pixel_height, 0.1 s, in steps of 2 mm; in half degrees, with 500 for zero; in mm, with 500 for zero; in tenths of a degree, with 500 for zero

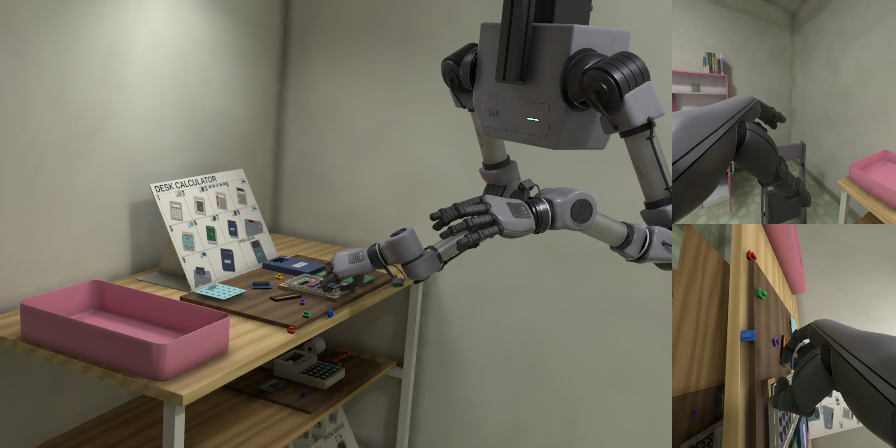R 38 602 1978, -33 77 55, -93 -15 -34, 10, tips 15 29 108, 22 64 109, 5 43 74, -11 41 66, -27 37 59. L 222 308 1392, -80 59 14, 50 52 69, 96, tips 15 12 123, 26 -105 124, 5 -106 125, -16 -106 122, -40 -102 103. Base. Camera 1433, 1 21 98, 100 -7 0

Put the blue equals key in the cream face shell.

R336293415514473511499t500501500i500500500m500500500r500500500l500500500 L450233563500500500500
